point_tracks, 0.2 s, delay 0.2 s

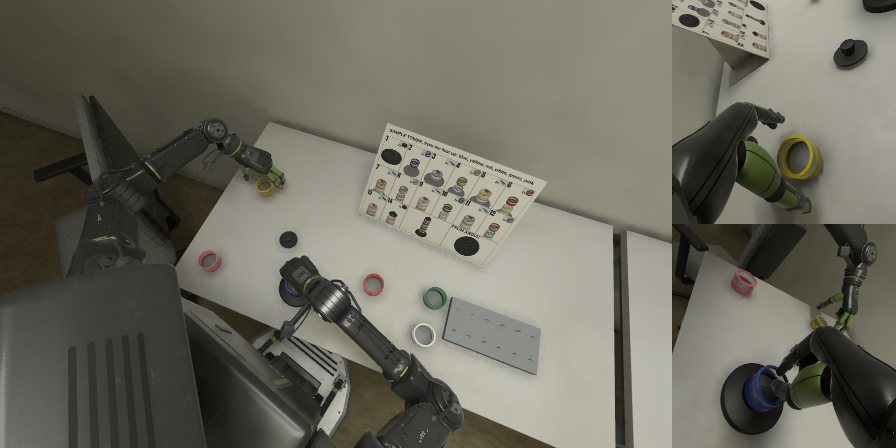R -113 154 809, -12 31 94, -66 -73 16, 0, tips 15 37 124, 17 58 125, 6 46 63, -10 43 56, -22 42 51. L -236 -139 983, 1 43 90, -98 -18 9, 96, tips 15 12 123, 24 -106 124, 6 -106 125, -10 -40 66, -21 -39 60. Base. Camera 877, 0 -44 -90
0: (292.4, 273.1, 0.696)
1: (295.5, 282.9, 0.808)
2: (290.7, 277.3, 0.811)
3: (0.015, 0.037, 0.124)
4: (0.017, 0.058, 0.125)
5: (0.006, 0.046, 0.063)
6: (-0.010, 0.043, 0.056)
7: (-0.022, 0.042, 0.051)
10: (253.5, 157.5, 0.874)
11: (246.0, 177.5, 0.988)
12: (279.8, 183.4, 0.977)
13: (0.015, 0.012, 0.123)
14: (0.024, -0.106, 0.124)
15: (0.006, -0.106, 0.125)
16: (-0.010, -0.040, 0.066)
17: (-0.021, -0.039, 0.060)
base: (0.000, 0.000, 0.000)

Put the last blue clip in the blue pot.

0: (319.9, 277.8, 0.662)
1: (321.4, 290.0, 0.771)
2: (315.1, 279.6, 0.779)
3: (0.015, 0.029, 0.124)
4: (0.016, 0.065, 0.125)
5: (0.006, 0.043, 0.070)
6: (-0.010, 0.041, 0.064)
7: (-0.021, 0.039, 0.057)
10: (253.5, 157.5, 0.874)
11: (245.9, 177.5, 0.988)
12: (279.8, 183.4, 0.977)
15: (0.006, -0.107, 0.125)
16: (-0.010, -0.040, 0.065)
